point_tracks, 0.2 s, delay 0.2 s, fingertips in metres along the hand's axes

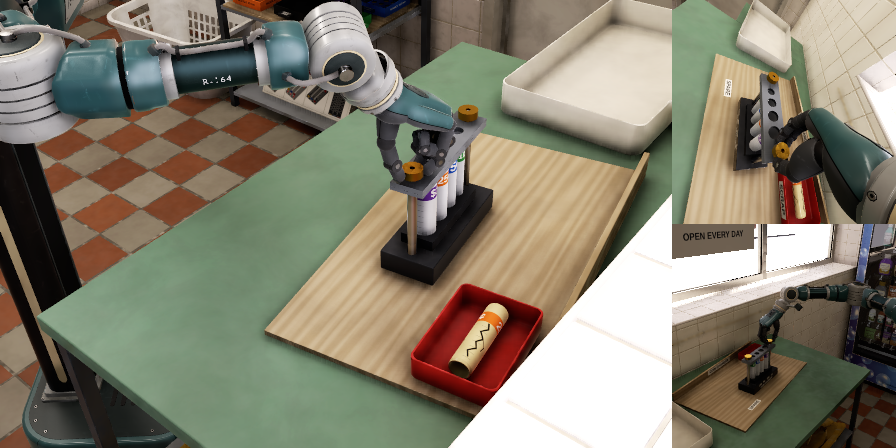R 94 -71 1008, 4 79 61, 87 -32 36, 21, tips 14 28 124, 24 63 125, 7 65 125, -10 40 58, -21 40 52. Base. Camera 748, -5 -79 -61
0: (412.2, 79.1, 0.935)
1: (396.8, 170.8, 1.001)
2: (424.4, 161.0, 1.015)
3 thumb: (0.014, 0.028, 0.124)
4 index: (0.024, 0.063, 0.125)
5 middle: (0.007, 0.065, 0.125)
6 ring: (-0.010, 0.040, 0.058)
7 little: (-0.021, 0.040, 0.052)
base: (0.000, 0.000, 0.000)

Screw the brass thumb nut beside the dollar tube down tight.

0: (412.9, 78.9, 0.935)
1: (401.2, 165.2, 1.010)
2: (421.6, 166.7, 1.005)
3 thumb: (0.017, 0.044, 0.120)
4 index: (0.022, 0.059, 0.123)
5 middle: (0.006, 0.058, 0.122)
6 ring: (-0.010, 0.041, 0.056)
7 little: (-0.021, 0.041, 0.051)
